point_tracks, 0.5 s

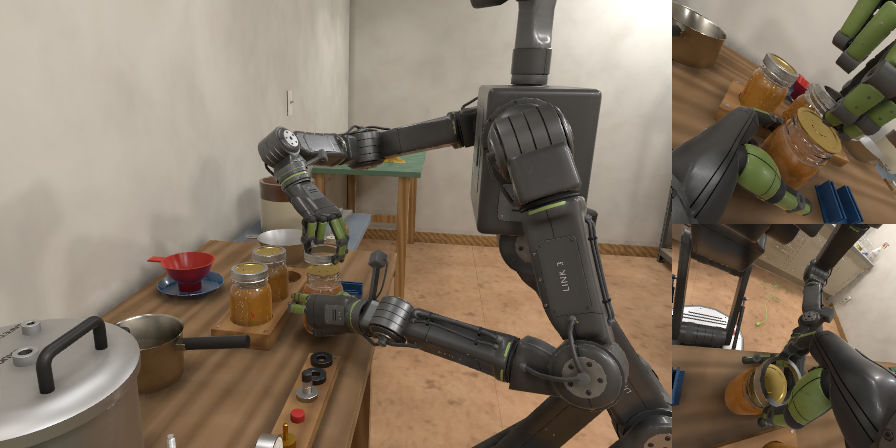R -26 54 1026, -1 96 27, 74 19 -64, 66, tips 15 6 124, 24 87 125, 7 87 125, -10 43 56, -22 41 51. L -24 153 1047, -7 3 100, 100 -2 7, 96, tips 16 12 123, 24 -105 124, 7 -106 125, -10 -40 66, -22 -39 60. Base. Camera 500, 1 -96 -27
0: (321.8, 190.9, 0.993)
1: (306.1, 245.9, 1.053)
2: (337.9, 255.8, 0.998)
3: (0.015, 0.006, 0.124)
4: (0.024, 0.087, 0.125)
5: (0.007, 0.087, 0.125)
6: (-0.010, 0.043, 0.056)
7: (-0.022, 0.041, 0.051)
10: (326.1, 306.7, 0.927)
11: (352.0, 298.4, 1.051)
12: (294.1, 300.0, 1.043)
13: (0.016, 0.012, 0.123)
14: (0.024, -0.105, 0.124)
15: (0.007, -0.106, 0.125)
16: (-0.010, -0.040, 0.066)
17: (-0.022, -0.039, 0.060)
base: (0.000, 0.000, 0.000)

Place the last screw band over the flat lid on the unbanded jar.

0: (321.8, 190.8, 0.993)
1: (308.8, 246.7, 1.049)
2: (335.0, 254.8, 1.003)
3: (0.016, 0.041, 0.119)
4: (0.022, 0.069, 0.123)
5: (0.007, 0.069, 0.121)
7: (-0.021, 0.041, 0.051)
10: (326.1, 306.7, 0.928)
11: (343.1, 298.7, 1.050)
12: (303.1, 299.8, 1.045)
13: (0.014, -0.005, 0.124)
14: (0.024, -0.090, 0.126)
15: (0.007, -0.091, 0.125)
17: (-0.021, -0.039, 0.060)
